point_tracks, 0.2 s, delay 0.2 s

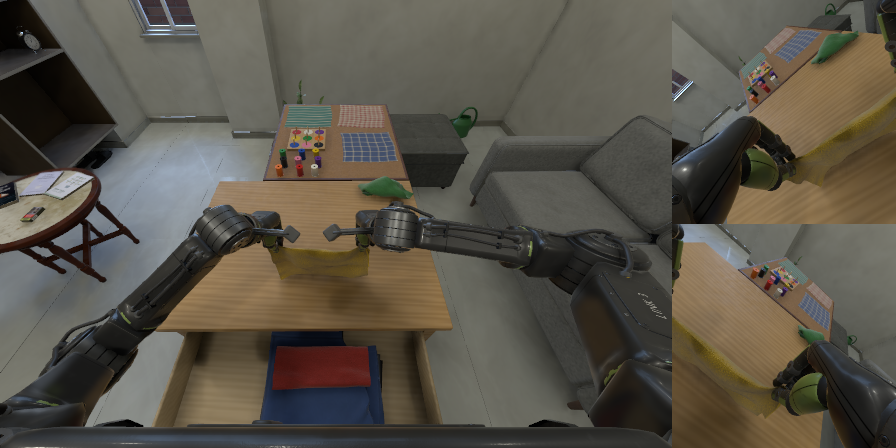R 65 49 618, -4 62 78, -9 -78 62, 0, tips 16 37 125, 22 52 126, 2 48 125, -13 47 121, -27 49 109. L -150 52 615, 3 63 78, -9 77 -63, 0, tips 16 -38 125, 23 -54 126, 5 -52 125, -12 -47 122, -28 -49 109. Base. Head 0 50. Camera 1440, 0 -64 -77
0: (367.7, 211.1, 0.524)
1: (361.4, 246.1, 0.612)
2: (360.2, 239.5, 0.624)
3: (0.016, 0.037, 0.125)
4: (0.022, 0.052, 0.126)
5: (0.002, 0.048, 0.125)
6: (-0.013, 0.047, 0.121)
7: (-0.027, 0.049, 0.109)
10: (262.7, 212.0, 0.521)
11: (273.9, 247.4, 0.608)
12: (275.9, 240.8, 0.621)
13: (0.016, -0.038, 0.125)
14: (0.023, -0.054, 0.126)
15: (0.005, -0.052, 0.125)
16: (-0.012, -0.047, 0.122)
17: (-0.028, -0.049, 0.109)
base: (0.000, 0.000, 0.000)
head: (0.000, 0.873)

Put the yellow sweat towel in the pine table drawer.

0: (369.8, 212.1, 0.518)
1: (363.3, 247.4, 0.606)
2: (362.0, 240.7, 0.618)
3: (0.020, 0.076, 0.105)
4: (0.019, 0.029, 0.115)
5: (0.004, 0.040, 0.120)
10: (263.4, 213.4, 0.517)
11: (274.6, 248.9, 0.603)
12: (276.6, 242.2, 0.616)
13: (0.020, -0.075, 0.105)
14: (0.019, -0.032, 0.116)
15: (0.005, -0.042, 0.120)
17: (-0.028, -0.050, 0.109)
